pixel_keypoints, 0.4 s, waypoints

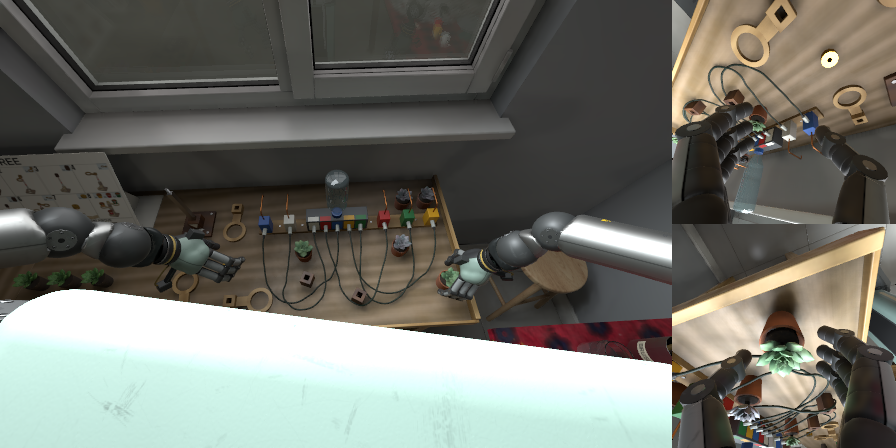R 328 154 753, -24 44 87, -20 85 -48, 75, tips 0 -47 145, 23 46 147, 0 45 147, -23 46 147. L -282 82 658, 34 20 92, -74 -54 39, 71, tips 0 45 145, 23 -43 147, 0 -44 146, -23 -43 147. Base. Camera 1556, 0 -48 -88

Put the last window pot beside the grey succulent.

R637566532608564523608602535t500508500i500492500m500492500r500491500 L347540499379533497398562502t500500500i500500500m500500500r500500500 B500501500
